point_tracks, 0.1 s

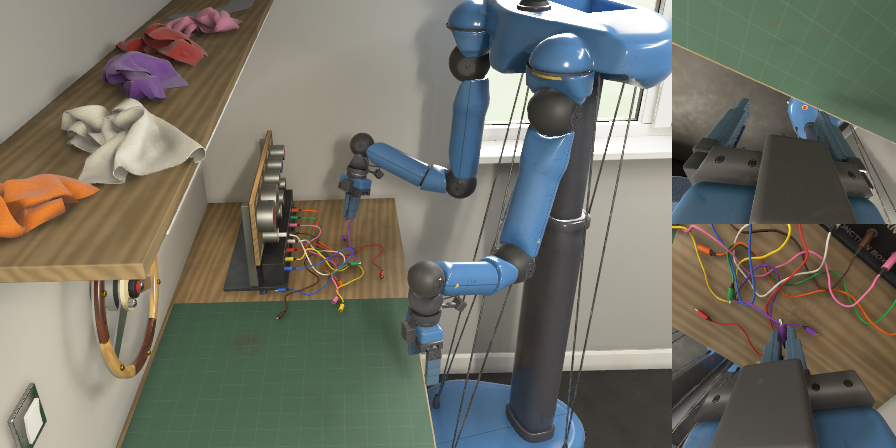R 44 -33 2111, -16 94 28, -70 -32 64, 11. L 191 308 1463, 3 88 48, -26 -46 85, 94. Base. Camera 1958, -3 -88 -48
0: (355.4, 176.3, 2.077)
1: (352.3, 214.2, 2.101)
2: (345.4, 211.3, 2.121)
10: (423.4, 318.7, 1.406)
11: (412.5, 346.9, 1.512)
12: (431.6, 379.8, 1.415)
base: (0.000, 0.000, 0.000)

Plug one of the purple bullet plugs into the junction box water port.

0: (348.6, 172.5, 2.125)
1: (343.1, 208.7, 2.157)
2: (339.6, 206.5, 2.171)
10: (423.4, 318.5, 1.406)
11: (412.5, 346.7, 1.512)
12: (431.6, 379.6, 1.415)
